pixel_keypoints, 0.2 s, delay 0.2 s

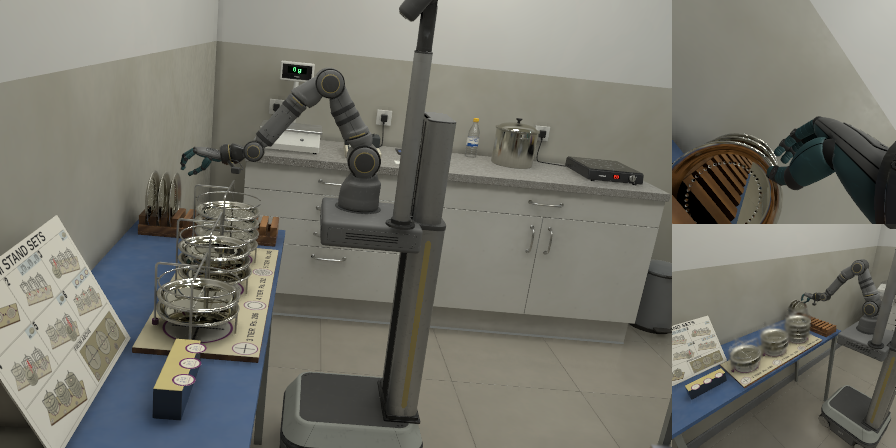R -462 -169 2089, -72 65 24, -69 -64 -33, 15, tips 13 26 104, 18 53 105, 4 53 105. Base. Camera 1511, 10 -95 -29

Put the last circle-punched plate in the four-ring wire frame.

R375382506352426502342410502i500500499
